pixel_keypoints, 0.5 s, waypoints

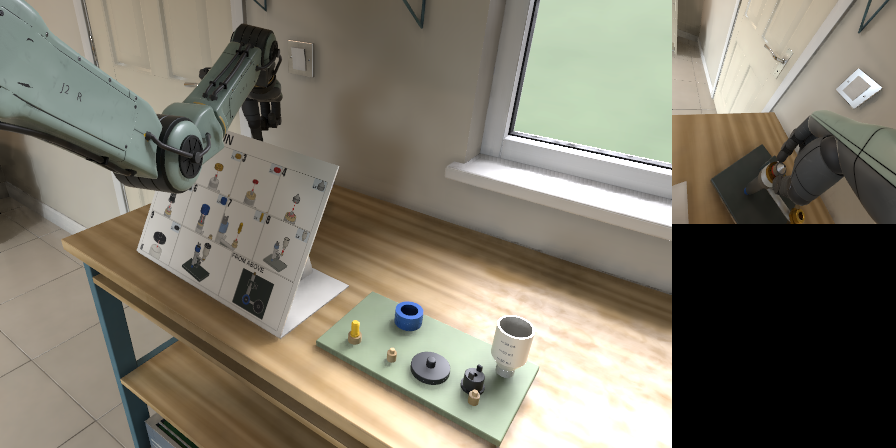R -177 -191 1112, -2 86 52, -2 -52 86, 11, tips 15 35 148, 25 76 150, 8 53 91, -13 48 81. Camera 565, 2 -87 -49

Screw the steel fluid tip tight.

R419296500422377503423372497t505506500i496497501m500499499r500500499
